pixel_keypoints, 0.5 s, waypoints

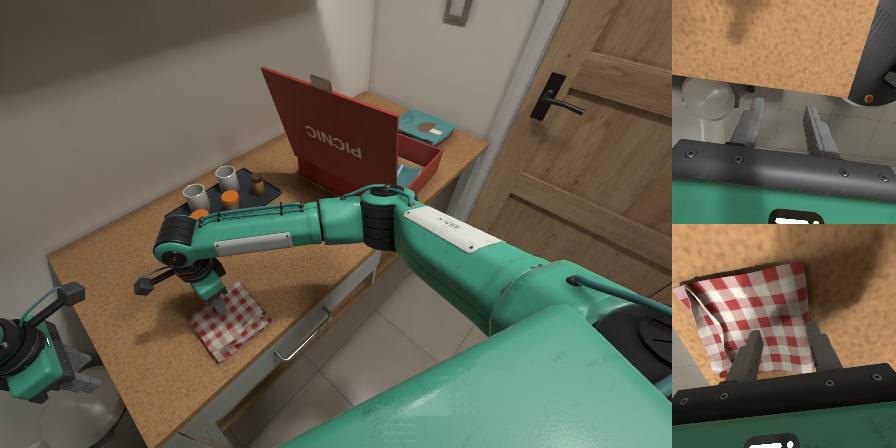R -272 174 705, 2 69 72, -70 -50 50, 48. L -414 245 519, 9 60 79, 70 53 -48, 44. Base. Head -24 48. Camera 682, 0 -67 -75

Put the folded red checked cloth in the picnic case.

R360566509387629502371599509 L179691496250743497238699497 B500500500 E500501
